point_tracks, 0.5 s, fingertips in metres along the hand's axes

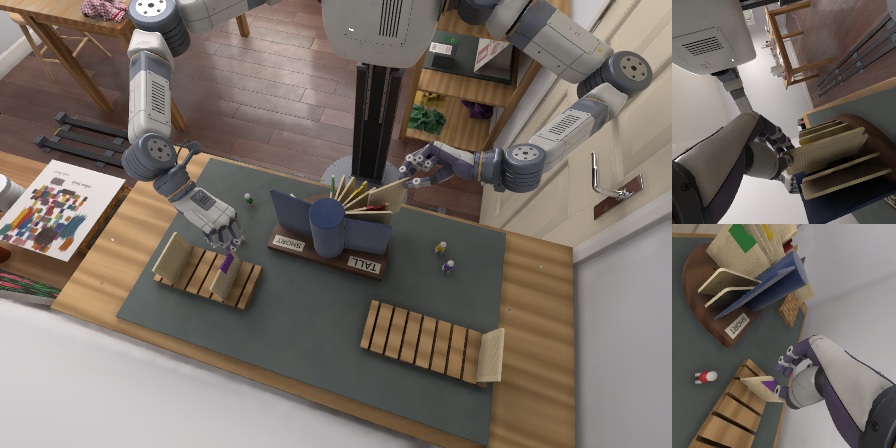R -245 39 720, -4 75 66, 96 21 -19, 16, tips 15 31 124, 24 62 126, 6 62 125, -10 40 66, -21 39 59. L 158 -97 724, -84 48 25, 37 85 -38, 0, tips 15 -39 124, 24 -53 126, 6 -54 125, -10 -42 56, -22 -42 51. Base. Camera 1678, -1 -45 -89
0: (212.3, 196.8, 0.641)
1: (216.2, 239.0, 0.723)
2: (231.0, 242.7, 0.716)
3 thumb: (0.015, 0.031, 0.124)
4 index: (0.024, 0.062, 0.126)
5 middle: (0.006, 0.062, 0.125)
6 ring: (-0.010, 0.040, 0.066)
7 little: (-0.021, 0.039, 0.059)
10: (457.0, 150.1, 0.694)
11: (408.5, 182.9, 0.720)
12: (404.3, 175.7, 0.728)
13 thumb: (0.015, -0.039, 0.124)
14 index: (0.024, -0.053, 0.126)
15 middle: (0.006, -0.054, 0.125)
16 ring: (-0.010, -0.042, 0.056)
17 little: (-0.022, -0.042, 0.051)
base: (0.000, 0.000, 0.000)

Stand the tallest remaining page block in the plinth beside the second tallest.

0: (212.3, 196.7, 0.641)
1: (216.3, 238.9, 0.723)
2: (231.0, 242.6, 0.716)
4 index: (0.024, 0.062, 0.125)
5 middle: (0.006, 0.063, 0.125)
7 little: (-0.021, 0.039, 0.060)
10: (447.4, 154.8, 0.698)
11: (399.0, 186.6, 0.720)
12: (395.0, 179.4, 0.728)
13 thumb: (0.017, -0.057, 0.117)
14 index: (0.021, -0.043, 0.122)
15 middle: (0.005, -0.046, 0.121)
16 ring: (-0.010, -0.043, 0.056)
